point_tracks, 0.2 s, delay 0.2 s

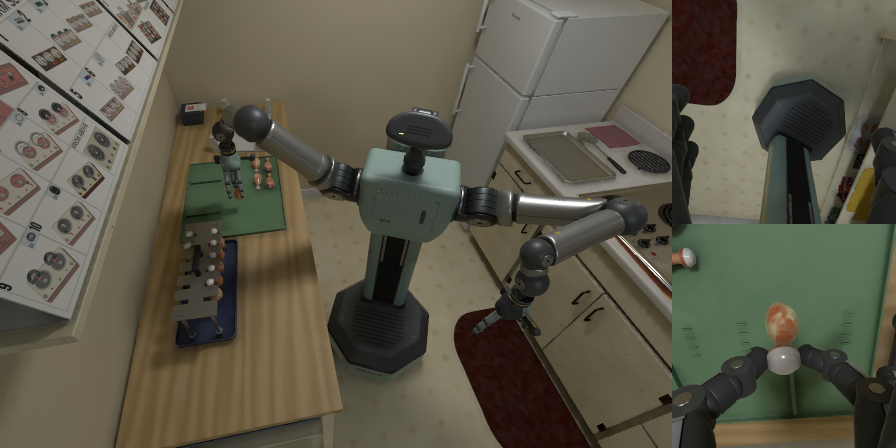R -405 -171 1422, -1 68 74, 18 73 -67, 18, tips 0 -19 144, 23 82 144, 0 17 146, -23 78 144. L 491 301 1055, -1 67 74, -97 18 -18, 126, tips 0 76 145, 23 -74 147, 0 -74 147, -23 -74 147. Base. Camera 1106, 1 -68 -74
0: (228.9, 156.7, 1.333)
1: (235.2, 177.8, 1.434)
2: (235.0, 183.9, 1.409)
3: (0.000, -0.019, 0.144)
4: (0.023, 0.082, 0.144)
5: (0.000, 0.017, 0.146)
6: (-0.023, 0.078, 0.144)
10: (513.7, 302.9, 0.966)
11: (476.6, 328.8, 1.042)
12: (519.6, 317.6, 1.068)
13: (0.000, 0.076, 0.145)
14: (0.023, -0.074, 0.147)
15: (0.000, -0.074, 0.147)
16: (-0.023, -0.074, 0.147)
base: (0.000, 0.000, 0.000)

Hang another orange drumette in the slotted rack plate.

0: (216.3, 166.4, 1.260)
1: (223.3, 189.3, 1.356)
2: (223.0, 193.4, 1.340)
3: (0.000, -0.011, 0.142)
4: (0.023, 0.077, 0.146)
5: (0.000, 0.005, 0.141)
6: (-0.023, 0.078, 0.145)
10: (513.7, 303.3, 0.966)
11: (476.5, 329.2, 1.042)
12: (519.6, 317.9, 1.068)
